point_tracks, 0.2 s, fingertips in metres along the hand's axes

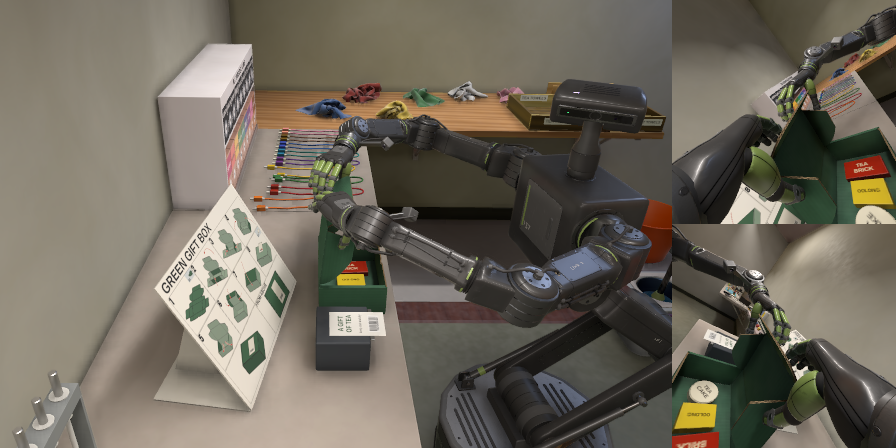R -9 -67 1335, -21 98 -7, -29 -13 -95, 81, tips 15 -2 124, 21 95 125, 4 94 125, -12 94 122, -28 96 107. L -3 3 1209, -24 47 85, 34 86 -38, 81, tips 15 2 124, 21 -95 125, 4 -94 125, -13 -94 122, -28 -96 107. Base. Camera 804, 2 -87 -49
0: (341.5, 148.0, 1.343)
1: (337.3, 199.0, 1.383)
2: (325.0, 191.7, 1.287)
3 thumb: (0.015, -0.002, 0.124)
4 index: (0.021, 0.095, 0.125)
5 middle: (0.004, 0.094, 0.125)
6 ring: (-0.012, 0.094, 0.122)
7 little: (-0.028, 0.096, 0.107)
10: (347.8, 196.8, 1.107)
11: (341.4, 244.3, 1.190)
12: (326.0, 204.9, 1.228)
13 thumb: (0.015, 0.002, 0.124)
14 index: (0.021, -0.095, 0.125)
15 middle: (0.004, -0.094, 0.125)
16 ring: (-0.013, -0.094, 0.122)
17 little: (-0.028, -0.096, 0.107)
base: (0.000, 0.000, 0.000)

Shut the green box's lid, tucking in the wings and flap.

0: (349.1, 152.4, 1.352)
1: (343.1, 203.0, 1.387)
2: (335.7, 195.5, 1.291)
3 thumb: (0.015, 0.001, 0.125)
4 index: (0.021, 0.094, 0.126)
7 little: (-0.027, 0.096, 0.107)
10: (357.4, 202.9, 1.111)
11: (348.6, 248.0, 1.197)
12: (337.4, 208.3, 1.234)
13 thumb: (0.016, 0.000, 0.124)
14 index: (0.021, -0.094, 0.125)
15 middle: (0.004, -0.093, 0.125)
17 little: (-0.027, -0.096, 0.107)
